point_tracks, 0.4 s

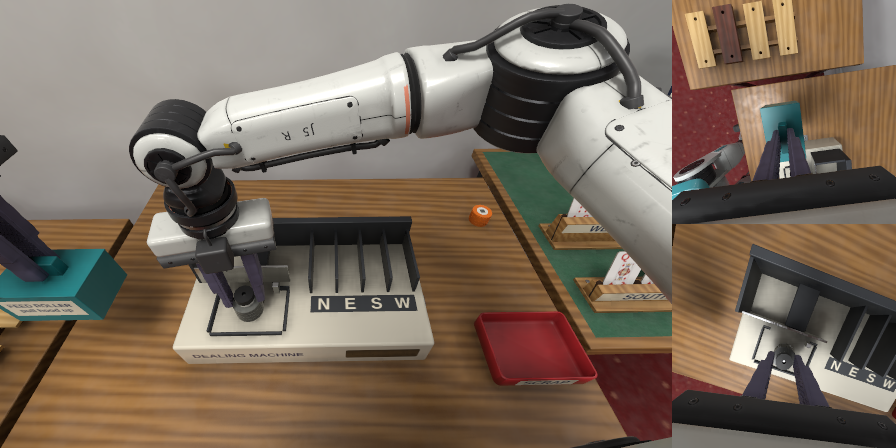R -140 106 458, 0 68 73, 98 -16 15, 36. L -365 49 370, 0 68 73, -2 -73 68, 13. Base. Head -11 47. Camera 530, 0 -68 -73
0: (220.8, 242.7, 0.370)
1: (223.8, 296.5, 0.454)
2: (261.3, 289.4, 0.462)
10: (-56.6, 188.0, 0.282)
11: (44.5, 252.5, 0.381)
12: (26.9, 274.6, 0.359)
base: (0.000, 0.000, 0.000)
head: (-0.190, 0.819)

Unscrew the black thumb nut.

0: (220.9, 242.7, 0.370)
1: (232.2, 282.1, 0.471)
2: (253.9, 304.4, 0.445)
10: (-57.3, 187.9, 0.281)
11: (41.0, 256.7, 0.376)
12: (30.3, 270.2, 0.362)
head: (-0.192, 0.819)
